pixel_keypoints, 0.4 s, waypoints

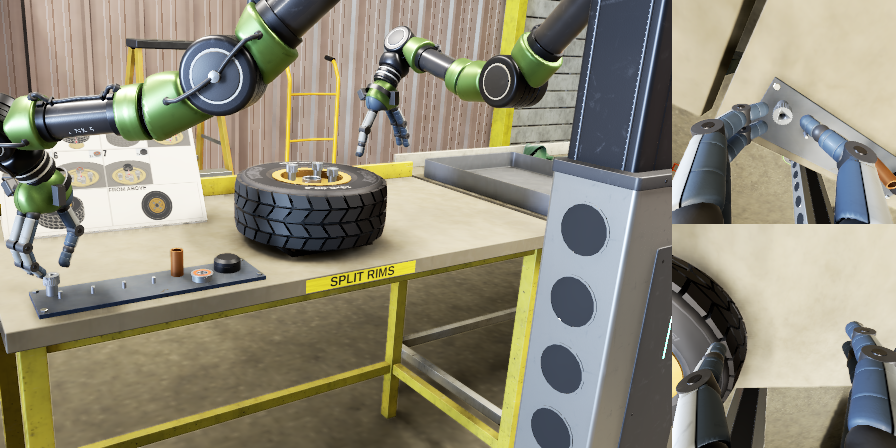R 111 -190 1546, 2 94 34, 74 -24 63, 126, tips 0 -75 145, 12 74 147, -12 74 147. L -457 61 1026, -5 96 29, 49 -22 84, 35, tips 0 27 145, 12 -25 147, -12 -25 146. Base. Camera 436, 5 -96 -29

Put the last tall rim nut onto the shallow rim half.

R545306500523389500565374500t500500501i500500500m500500500 L211466506228569499207579512t500491500i500509500m500509500 B500500500
